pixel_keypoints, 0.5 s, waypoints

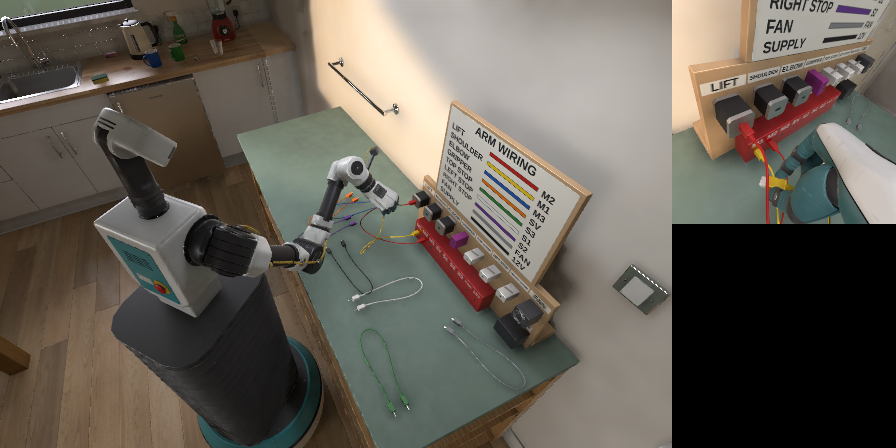R 186 -58 1249, 24 43 87, 80 42 -43, 2, tips 15 34 124, 16 56 126, 7 45 62, -10 43 56, -22 42 51. Base. Camera 1039, -6 -69 -72

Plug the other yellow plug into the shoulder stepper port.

R541435487552458482554460484t502515495i503482493m500500500r500500500l500500499 B500500500
